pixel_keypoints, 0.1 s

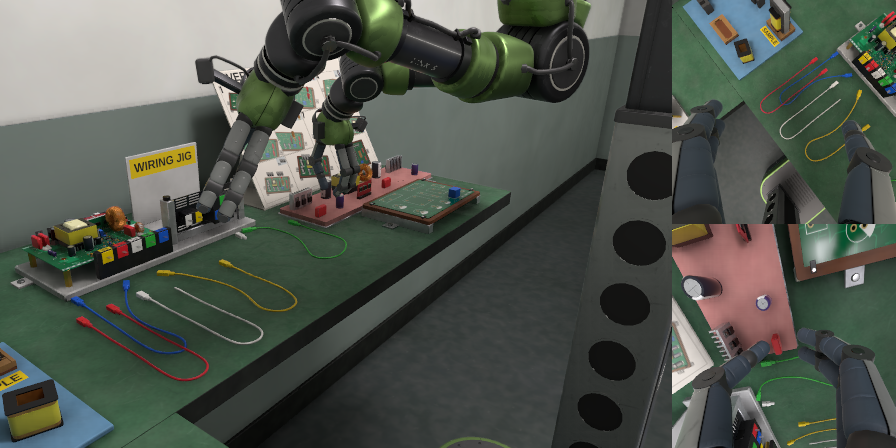R -7 -78 1122, -1 93 37, 71 26 -65, 30, tips 0 -25 145, 12 23 147, -12 23 146. L -138 -43 659, -49 85 19, -18 -31 93, 126, tips 0 75 145, 12 -74 147, -12 -74 147. Base. Camera 418, 1 -93 -37

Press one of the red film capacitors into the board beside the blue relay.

R484365498473448498495457499t500500500i500499500m500500500 L430309500384423500381469500 B500500500
